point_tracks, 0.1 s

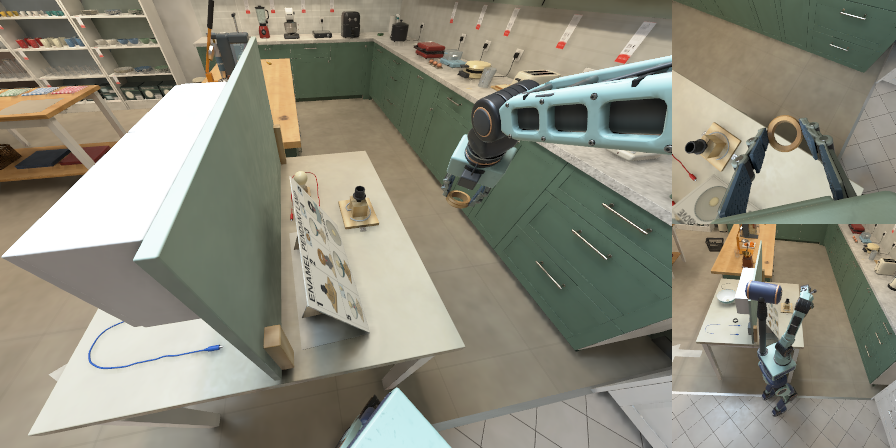R 326 -78 585, 28 31 91, 81 44 -39, 55. Base. Head 48 47. Camera 670, 0 -68 -73
0: (473.1, 169.0, 0.475)
1: (445.5, 187.8, 0.599)
2: (475.2, 198.9, 0.570)
base: (0.000, 0.000, 0.000)
head: (0.837, 0.821)

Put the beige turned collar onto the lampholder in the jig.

0: (449.6, 164.5, 0.506)
1: (427.6, 183.7, 0.629)
2: (452.0, 192.2, 0.605)
head: (0.835, 0.821)
